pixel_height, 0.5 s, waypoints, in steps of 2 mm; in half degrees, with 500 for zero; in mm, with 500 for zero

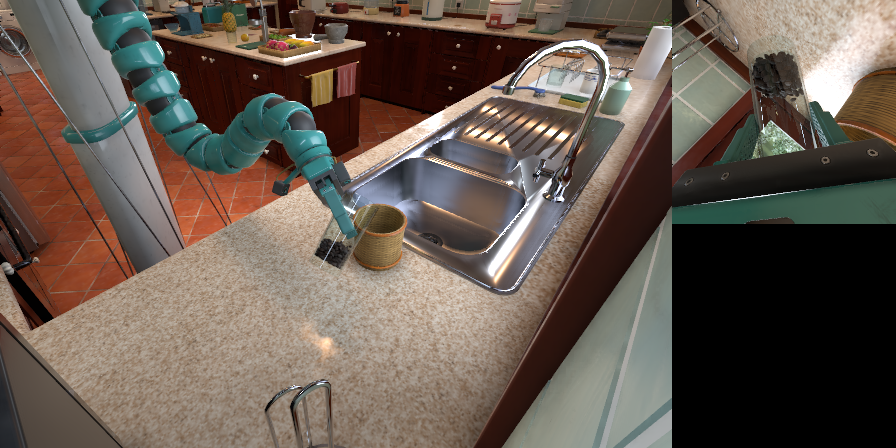R 16 378 479, 42 58 -69, 12 72 68, 65. Camera 1397, -1 61 79, 100 1 0

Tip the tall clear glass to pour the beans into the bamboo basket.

R350223512483500515489
